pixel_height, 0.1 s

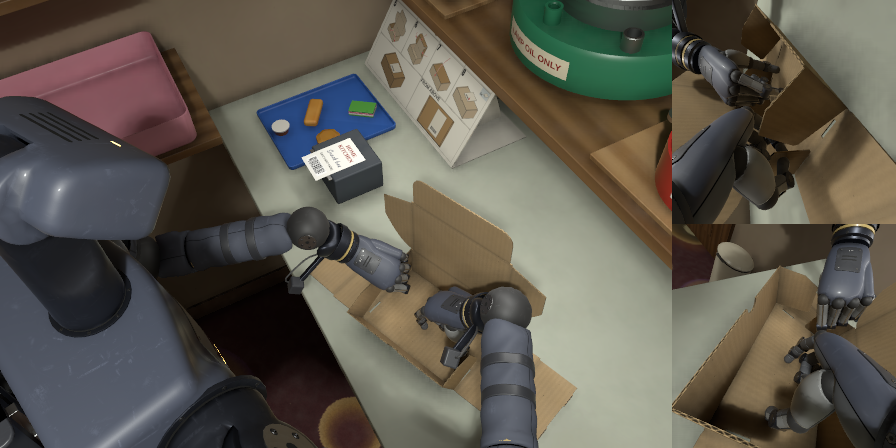R 83 1049 570, 1 100 1, -69 0 72, 41, tips 13 10 123, 15 88 124, 6 43 75, -10 40 66, -21 39 60. L 14 1034 693, 42 81 42, -72 2 69, 0, tips 16 -37 106, 19 -50 108, 7 -45 62, -10 -43 56, -22 -41 51. Base. Camera 1064, -8 78 62, 100 10 0

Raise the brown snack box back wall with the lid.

R443336023499500501495t502502492i501490483m500500500r500500500l501500499 L398280014499500502500t504482490i504517487m500500502r500500500l500500501 B500500500
